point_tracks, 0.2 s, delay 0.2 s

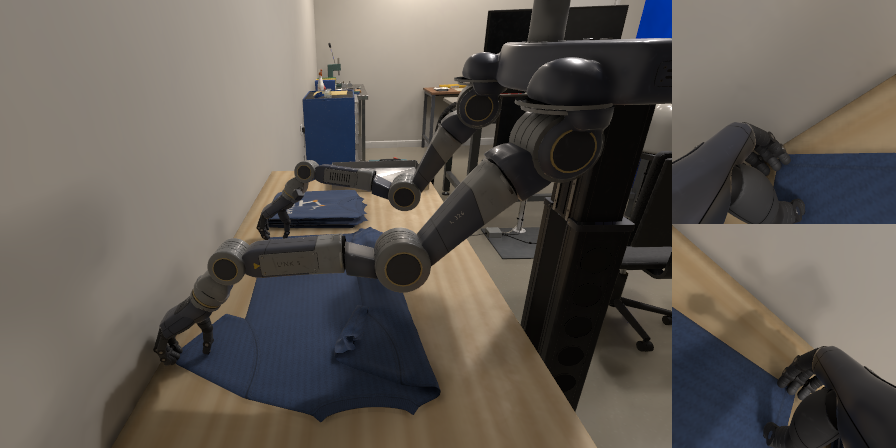R -193 40 1248, 3 91 41, -100 5 -4, 42, tips 15 19 124, 21 76 125, 4 75 125, -12 76 122, -28 78 109. L -294 255 789, 4 91 42, 100 -6 4, 42, tips 15 -18 125, 21 -75 125, 4 -75 125, -13 -76 121, -28 -78 109. Base. Camera 570, -3 -91 -42
0: (271.3, 200.6, 1.199)
1: (284.7, 234.9, 1.249)
2: (265.4, 235.9, 1.247)
3: (0.015, 0.019, 0.124)
4: (0.021, 0.076, 0.125)
5: (0.004, 0.075, 0.125)
6: (-0.012, 0.076, 0.122)
7: (-0.028, 0.078, 0.109)
10: (178.3, 299.4, 0.739)
11: (205.8, 347.2, 0.790)
12: (175.0, 349.2, 0.788)
13: (0.015, -0.018, 0.125)
14: (0.021, -0.075, 0.125)
15: (0.004, -0.075, 0.125)
16: (-0.013, -0.076, 0.121)
17: (-0.028, -0.078, 0.109)
base: (0.000, 0.000, 0.000)

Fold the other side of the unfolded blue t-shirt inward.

0: (271.4, 202.4, 1.201)
1: (284.7, 236.6, 1.252)
2: (265.4, 237.6, 1.249)
3: (0.015, 0.018, 0.124)
5: (0.004, 0.076, 0.125)
6: (-0.012, 0.075, 0.122)
10: (179.3, 301.4, 0.742)
11: (206.6, 348.9, 0.793)
12: (175.9, 351.0, 0.790)
14: (0.021, -0.076, 0.125)
